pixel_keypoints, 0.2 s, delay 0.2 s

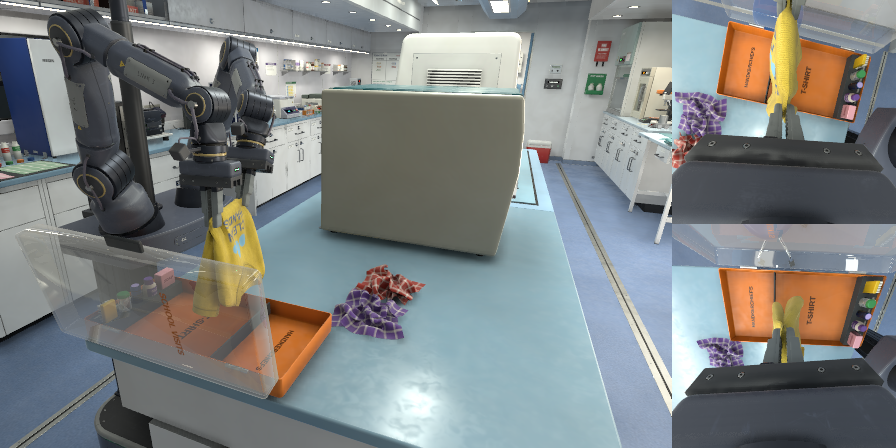R -247 -7 845, -3 97 26, -97 -9 23, 7. L -217 -54 973, -12 99 -7, -97 -10 23, 5. Base. Camera 579, 2 -94 -34

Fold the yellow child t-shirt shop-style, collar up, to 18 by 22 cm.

R355410456362505458354502459 L408394459395471460402473460 B500500500
